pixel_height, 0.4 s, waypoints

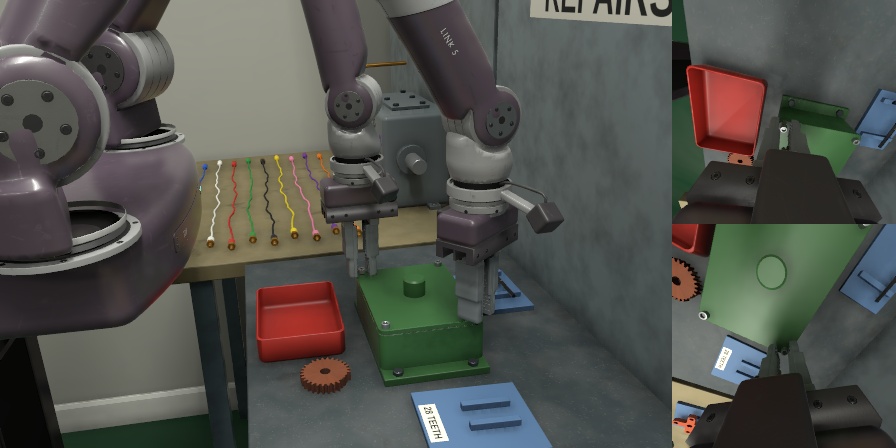R 144 352 663, 0 100 0, 69 0 73, 16. L 15 353 799, 0 100 0, 99 0 17, 16. Base. Camera 428, -2 34 94, 100 6 0

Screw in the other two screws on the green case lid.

R475305076500418500484 L360264076500418500484 B500500500
